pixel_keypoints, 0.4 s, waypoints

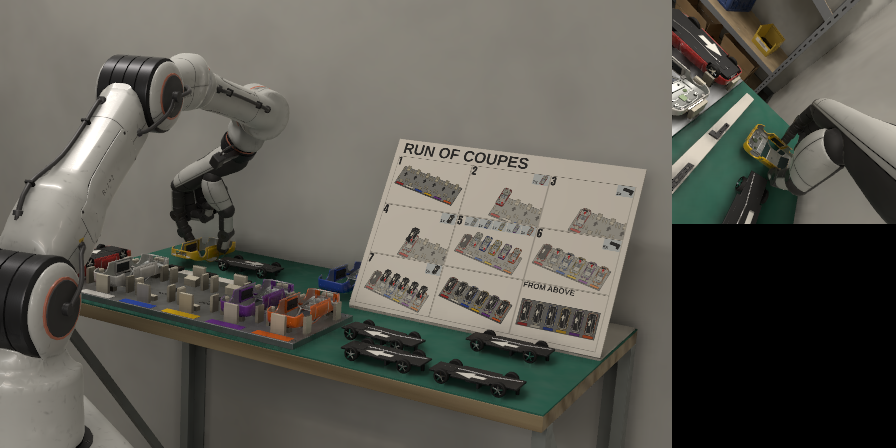R -243 29 2009, 6 92 39, -86 -15 49, 32, tips 21 30 177, 22 104 178, 9 62 104, -14 57 93, -30 55 84. Base. Camera 497, 5 -98 -21

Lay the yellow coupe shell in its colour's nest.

R363405492378498494363494490t501520496i502482496m500500492r500500493l501502495 B500500500
